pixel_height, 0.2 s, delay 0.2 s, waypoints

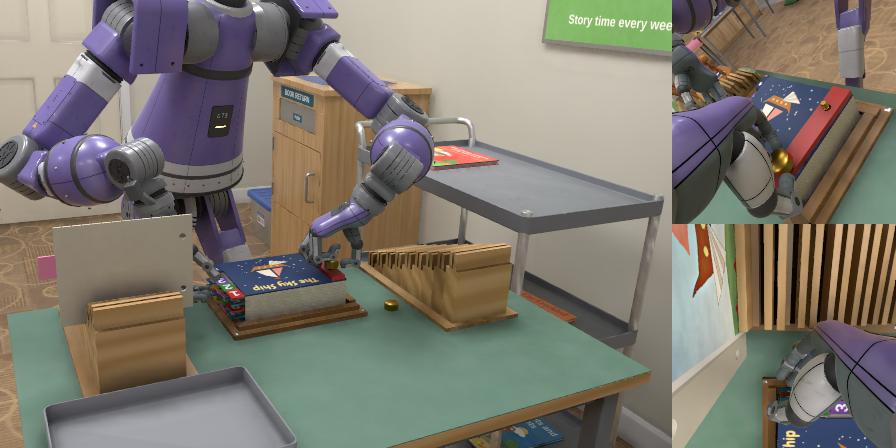R -189 446 1021, 86 50 -11, -49 87 6, 27, tips 15 26 124, 21 68 125, 4 68 125, -12 69 122. L 11 464 1153, 1 100 0, 100 -1 0, 18, tips 17 -24 107, 17 -70 108, 6 -44 74, -10 -40 66. Base. Camera 538, 1 31 95, 100 -4 0

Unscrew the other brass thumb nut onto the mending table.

R205284092500500499501t500500500i500501500m500499500r500500500 L329268075501611500501t499501500i500500500m500500500r500500500 B500501500
